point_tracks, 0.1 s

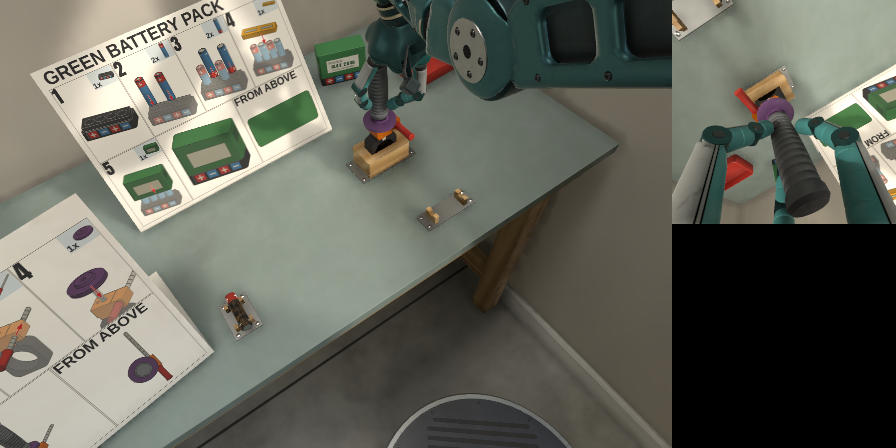R 72 -211 726, -16 43 89, -89 -46 6, 33, tips 0 -23 151, 21 12 153, -24 14 153. Base. Camera 650, -10 -55 -83
0: (400.1, 36.1, 0.620)
1: (393.2, 102.2, 0.725)
2: (364.4, 88.0, 0.728)
3: (0.000, -0.023, 0.151)
4: (0.021, 0.012, 0.153)
5: (-0.024, 0.014, 0.153)
base: (0.000, 0.000, 0.000)

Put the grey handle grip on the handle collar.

0: (401.8, 30.5, 0.628)
1: (398.1, 98.9, 0.732)
2: (358.7, 92.0, 0.722)
3: (0.000, -0.032, 0.152)
4: (0.028, 0.015, 0.152)
5: (-0.027, 0.016, 0.152)
